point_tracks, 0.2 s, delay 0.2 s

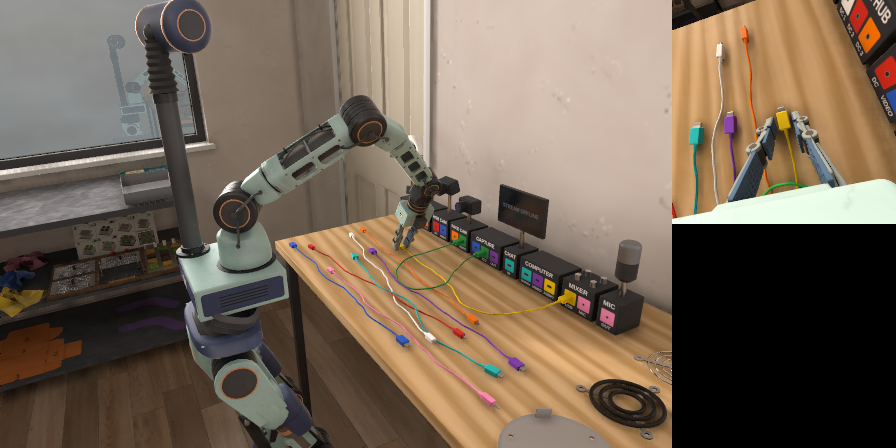R 217 61 1623, -15 65 75, 91 -20 35, 29. Base. Camera 685, -6 -93 -36
0: (410.8, 217.8, 1.533)
1: (394.7, 243.3, 1.614)
2: (407.6, 240.1, 1.631)
base: (0.000, 0.000, 0.000)

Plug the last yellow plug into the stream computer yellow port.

0: (410.8, 218.3, 1.533)
1: (395.8, 243.5, 1.616)
2: (406.4, 240.9, 1.630)
